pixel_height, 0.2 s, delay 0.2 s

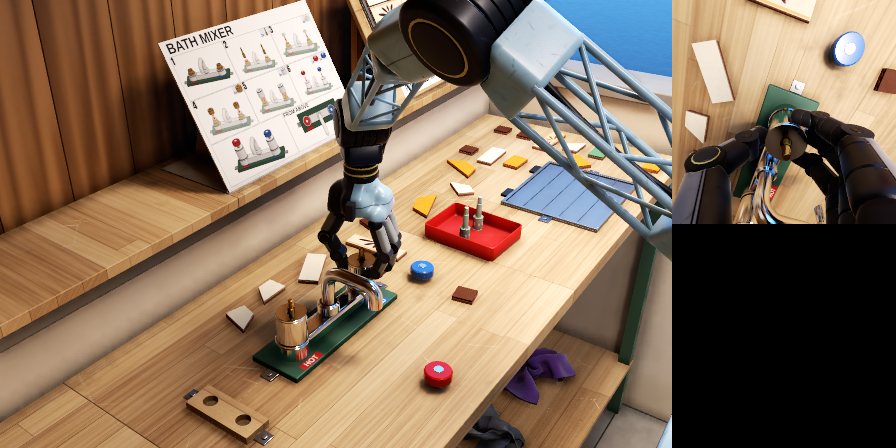R 33 732 1153, 0 100 0, 94 0 -34, 46, tips 0 -33 175, 30 17 175, 0 36 179, -30 20 176. Camera 820, -1 49 87, 100 2 0

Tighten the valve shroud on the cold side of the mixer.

R361262087500581500486t500521493i500501501m500481496r500497499
